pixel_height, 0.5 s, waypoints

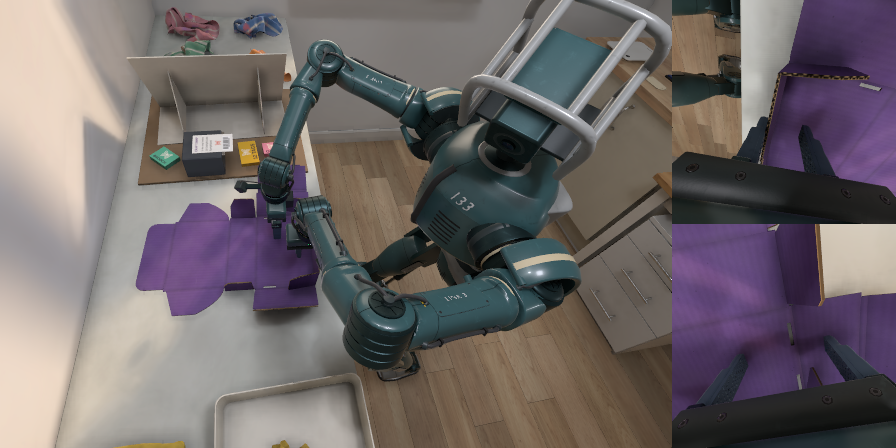R -89 794 575, -4 99 11, -15 -11 98, 100. L 9 763 452, -1 99 14, -99 1 -12, 41. Base. Camera 815, 8 81 58, 99 -10 0

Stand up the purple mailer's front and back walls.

R276218015503499499501 L313254049500501500460 B500500500
